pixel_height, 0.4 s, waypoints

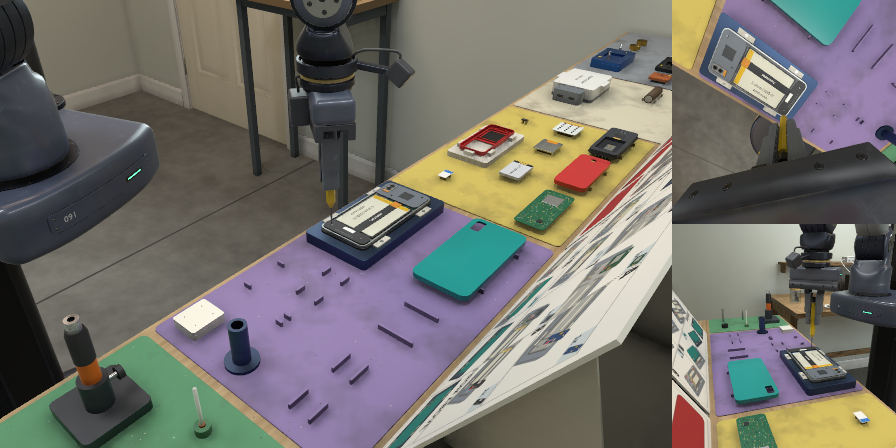R -12 350 640, 0 100 0, 16 0 -99, 11. Base. Camera 449, -1 55 83, 100 1 0

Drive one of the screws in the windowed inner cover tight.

R328173102500499500489 B500500500
